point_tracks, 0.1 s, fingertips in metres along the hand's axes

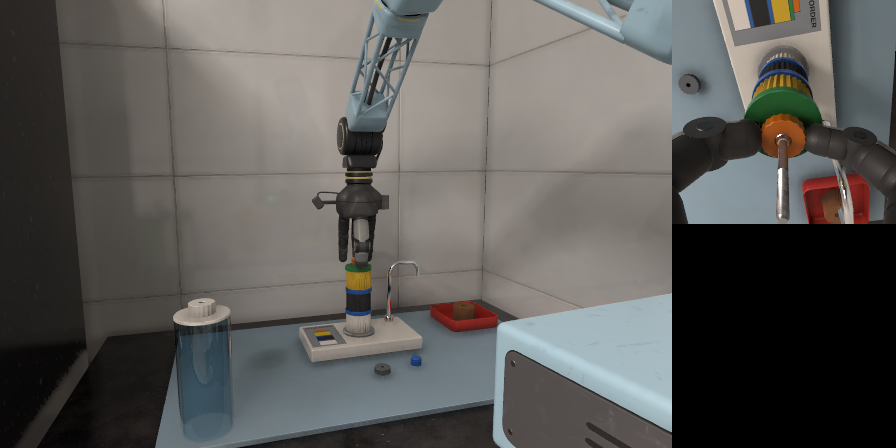R 51 87 978, 1 99 13, -4 -13 99, 27, tips 0 -27 158, 30 98 175, 0 23 160, -30 98 176. Camera 415, -1 -99 -13
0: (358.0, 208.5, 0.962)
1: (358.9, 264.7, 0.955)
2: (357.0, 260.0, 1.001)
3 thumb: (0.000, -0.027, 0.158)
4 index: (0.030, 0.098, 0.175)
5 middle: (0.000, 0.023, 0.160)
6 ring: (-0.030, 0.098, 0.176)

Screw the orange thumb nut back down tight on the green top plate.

0: (357.9, 208.7, 0.962)
1: (359.3, 264.9, 0.954)
2: (356.5, 260.2, 1.001)
4 index: (0.030, 0.098, 0.176)
5 middle: (0.000, 0.024, 0.160)
